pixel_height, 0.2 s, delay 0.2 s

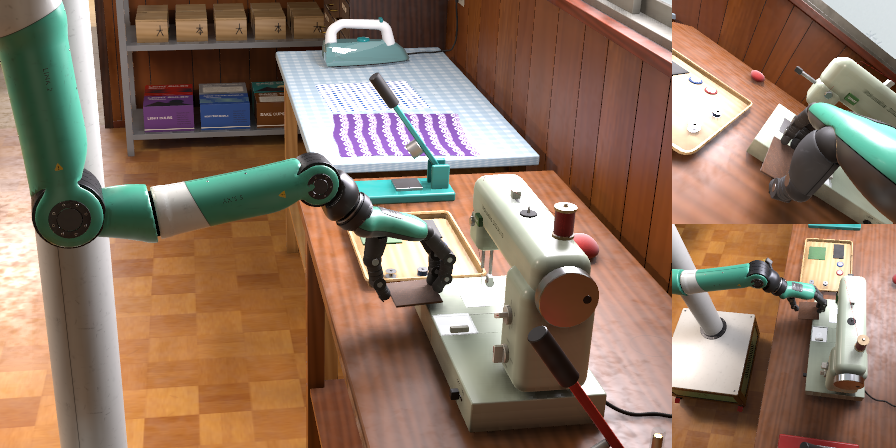R 128 787 1555, 18 98 4, 96 -18 19, 67, tips 22 15 153, 30 100 154, 6 104 155. Camera 863, 0 40 92, 100 -1 0

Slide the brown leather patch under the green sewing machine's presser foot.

R424287068500503502485t500512499i500493499m500494499
